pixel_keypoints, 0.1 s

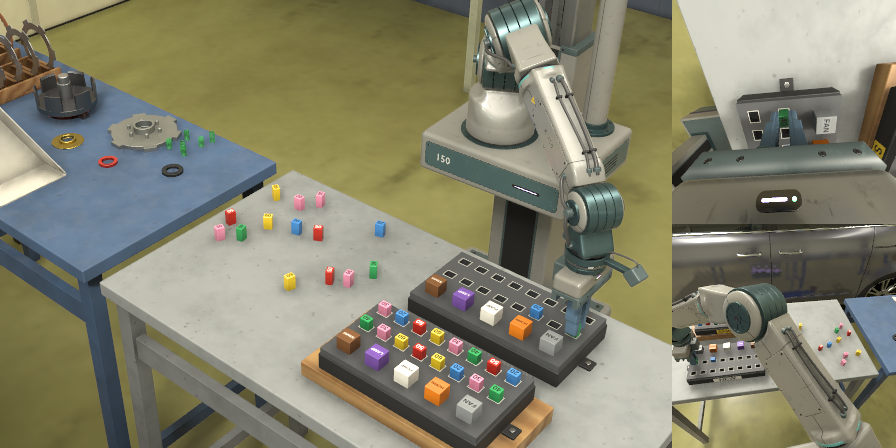R 388 162 1609, 1 83 56, -65 43 -63, 12. Camera 1107, 0 -82 -57

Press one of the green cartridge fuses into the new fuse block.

R745570505739653503733663508
